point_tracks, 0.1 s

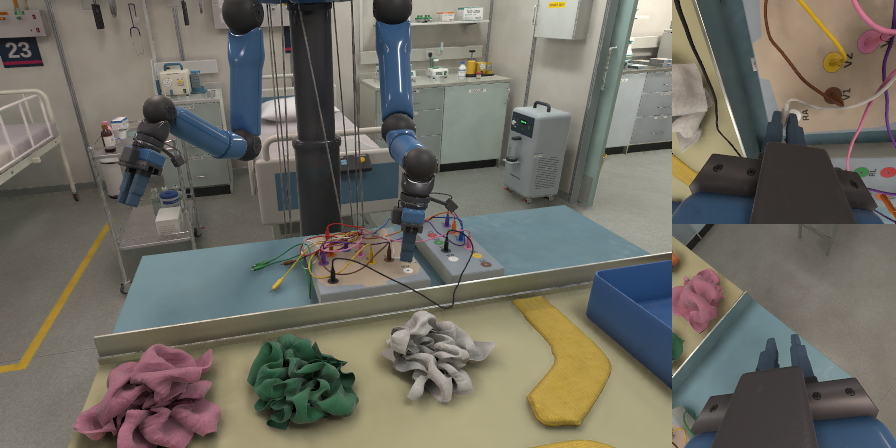R -482 -56 1047, -28 95 -13, -86 -19 47, 21. L 170 75 1087, -9 95 31, 13 -29 95, 10. Base. Camera 630, -3 -91 -42
0: (144.5, 150.8, 1.062)
1: (133.3, 200.4, 1.037)
2: (121.9, 197.5, 1.056)
10: (412.7, 206.3, 1.050)
11: (405.5, 251.8, 1.101)
12: (405.7, 256.2, 1.073)
base: (0.000, 0.000, 0.000)

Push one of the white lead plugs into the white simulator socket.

0: (144.5, 150.7, 1.062)
1: (133.3, 200.4, 1.037)
2: (121.9, 197.5, 1.056)
10: (408.8, 209.8, 1.046)
11: (405.5, 255.2, 1.097)
12: (404.4, 258.5, 1.079)
